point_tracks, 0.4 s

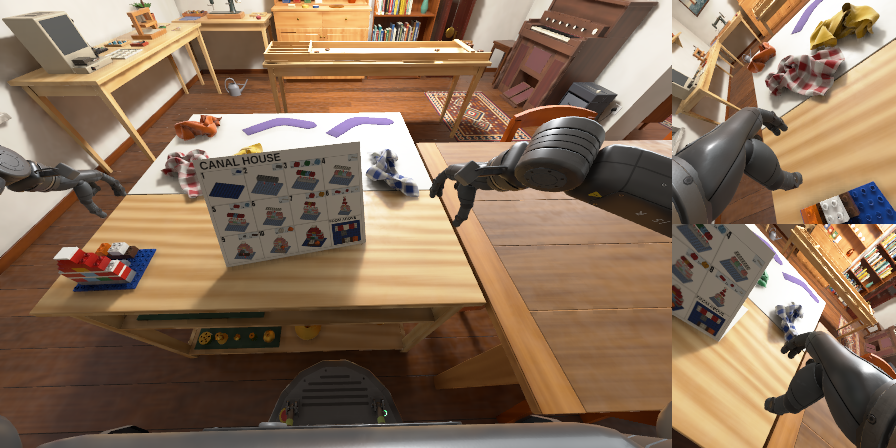R 248 -40 502, 0 64 77, -20 -76 62, 76, tips 15 2 125, 24 93 126, 6 92 125, -10 40 66, -22 39 60. L -640 -61 636, -1 64 77, 7 77 -64, 70, tips 15 -4 124, 23 -89 126, 6 -90 125, -10 -41 66, -22 -39 59. Base. Head -1 48. Camera 585, 0 -64 -77
0: (470.8, 159.3, 0.409)
1: (457.2, 221.2, 0.472)
2: (435.5, 190.9, 0.531)
3: (0.015, 0.002, 0.125)
4: (0.024, 0.093, 0.126)
5: (0.006, 0.092, 0.125)
6: (-0.010, 0.040, 0.066)
7: (-0.022, 0.039, 0.060)
10: (71.7, 166.4, 0.544)
11: (100.2, 213.4, 0.607)
12: (118.4, 190.9, 0.665)
13: (0.015, -0.004, 0.124)
14: (0.023, -0.089, 0.126)
15: (0.006, -0.090, 0.125)
16: (-0.010, -0.041, 0.066)
17: (-0.022, -0.039, 0.059)
base: (0.000, 0.000, 0.000)
head: (-0.019, 0.831)

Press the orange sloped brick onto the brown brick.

done
